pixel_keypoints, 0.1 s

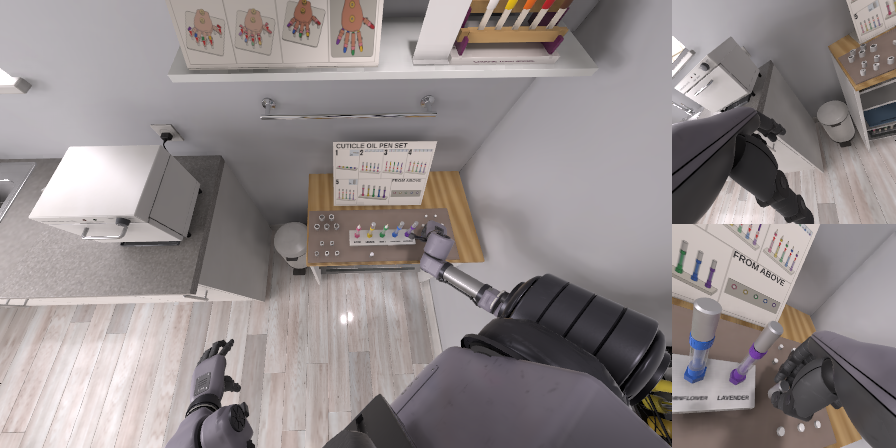R 366 52 935, 0 40 92, 47 -81 35, 10, tips 15 34 124, 21 59 125, 5 58 124, -11 40 59, -27 38 54. L -290 395 625, 0 40 92, 41 84 -36, 96, tips 15 12 123, 26 -105 124, 5 -106 125, -16 -106 122, -40 -102 103. Base. Camera 960, 0 -40 -92

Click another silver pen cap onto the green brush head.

R594501445582522454583517450t501512497i499494498m500495498r500501498l500501498 L374723500401743500391677500t500500500m500500500 B500500500
